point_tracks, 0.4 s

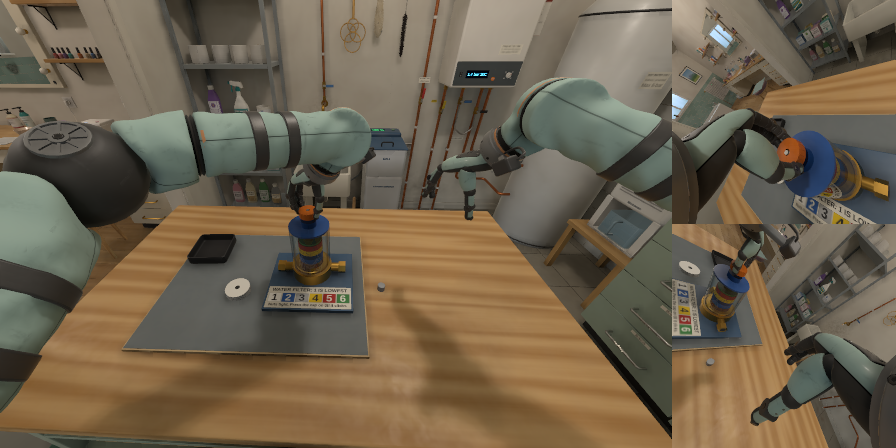R 210 -40 478, 0 81 59, -55 -49 67, 79, tips 13 -8 104, 16 88 105, 3 79 106. L -59 -28 531, 0 81 59, 78 37 -50, 29, tips 12 -18 104, 18 -59 105, 3 -59 105. Base. Head 1 28. Camera 489, 0 -81 -59
0: (464.9, 138.3, 0.407)
1: (469.3, 214.1, 0.445)
2: (424.9, 191.2, 0.511)
3: (0.013, -0.008, 0.104)
4: (0.016, 0.088, 0.105)
5: (0.003, 0.079, 0.106)
10: (303.1, 154.4, 0.460)
11: (315.8, 213.7, 0.518)
12: (299.0, 205.7, 0.543)
13: (0.012, -0.018, 0.104)
14: (0.018, -0.059, 0.105)
15: (0.003, -0.059, 0.105)
base: (0.000, 0.000, 0.000)
head: (0.024, 0.495)

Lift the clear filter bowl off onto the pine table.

0: (464.5, 138.3, 0.408)
1: (469.3, 214.1, 0.445)
2: (424.7, 191.2, 0.512)
3: (0.013, -0.004, 0.104)
4: (0.017, 0.086, 0.105)
5: (0.004, 0.086, 0.105)
10: (303.2, 153.6, 0.459)
11: (313.3, 211.7, 0.521)
12: (301.4, 206.2, 0.539)
13: (0.015, -0.038, 0.099)
14: (0.017, -0.045, 0.102)
15: (0.004, -0.053, 0.103)
